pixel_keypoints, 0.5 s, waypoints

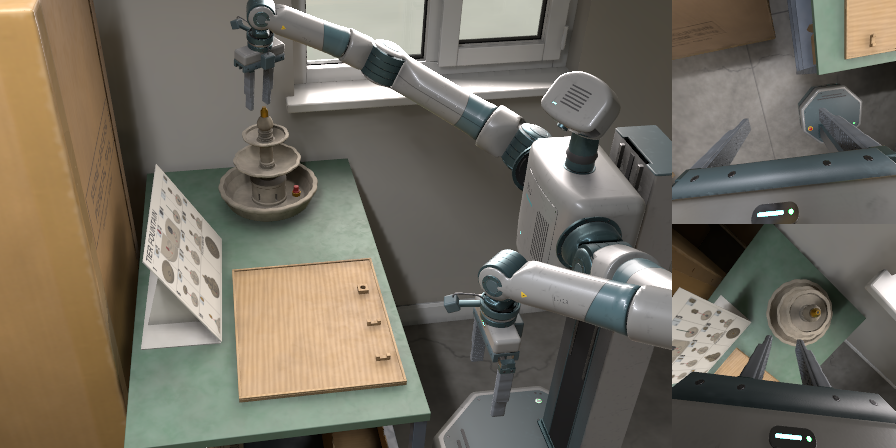R -209 -328 2073, -9 75 66, 75 -38 54, 44. L 285 298 1460, 0 81 58, -12 -58 81, 128. Base. Camera 1321, 0 -82 -58

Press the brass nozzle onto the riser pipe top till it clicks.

R422262491411327491430316491 L657664500638692500660778500 B500500500
